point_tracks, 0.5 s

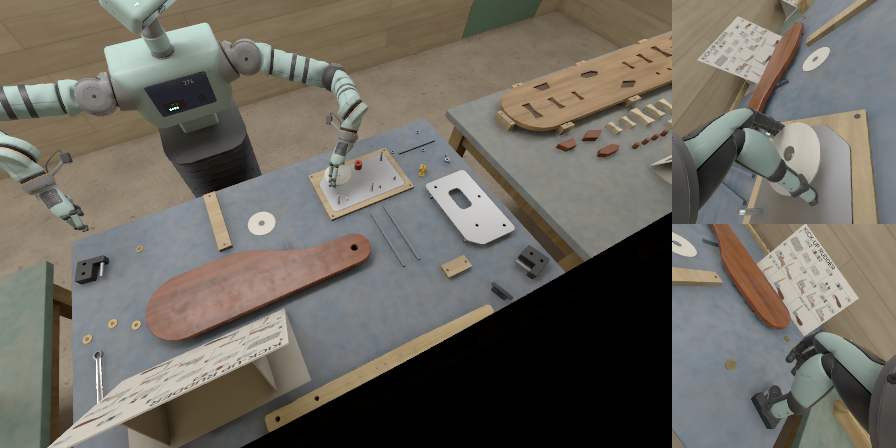R -667 -5 831, 3 52 85, 60 68 -43, 25, tips 14 13 91, 14 65 91, 5 37 62. L 4 -162 1013, 1 56 83, 36 -78 52, 81, tips 12 12 103, 18 -87 105, 4 -87 105. Base. Camera 845, -3 -52 -85
0: (47.6, 194.3, 0.729)
1: (82.1, 215.7, 0.841)
2: (86.4, 227.0, 0.822)
3: (0.014, 0.013, 0.091)
4: (0.014, 0.065, 0.091)
5: (0.005, 0.037, 0.062)
10: (336.1, 144.8, 0.913)
11: (341.6, 162.5, 1.039)
12: (330.5, 184.1, 0.987)
13: (0.012, 0.012, 0.103)
14: (0.018, -0.087, 0.105)
15: (0.004, -0.087, 0.105)
base: (0.000, 0.000, 0.000)

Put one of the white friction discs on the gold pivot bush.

0: (47.7, 194.5, 0.729)
1: (82.2, 215.8, 0.841)
2: (86.6, 227.1, 0.822)
4: (0.014, 0.065, 0.092)
10: (336.3, 151.5, 0.937)
11: (341.2, 169.0, 1.060)
12: (331.3, 188.4, 1.013)
13: (0.012, 0.008, 0.104)
15: (0.004, -0.088, 0.105)
